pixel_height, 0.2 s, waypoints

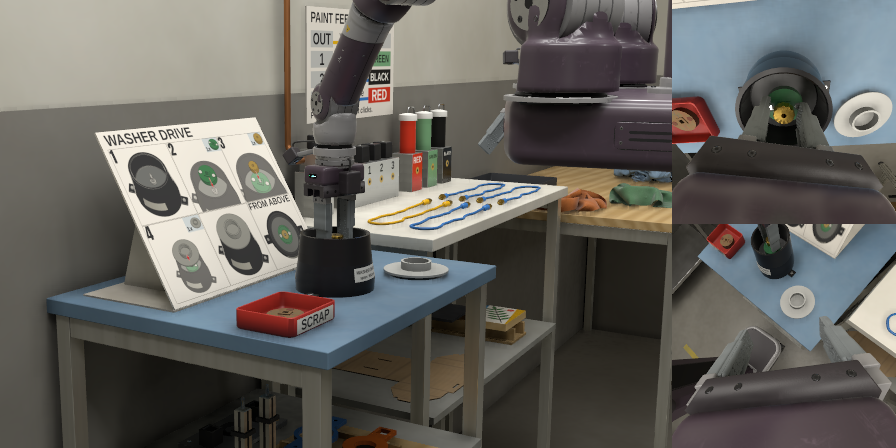R 291 160 1624, -62 76 -22, -32 1 95, 94. L -2 301 1512, 0 100 0, 72 0 70, 38. Camera 386, 0 18 98, 100 0 0

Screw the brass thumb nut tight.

R501146226500500500500 L334236086500466500500
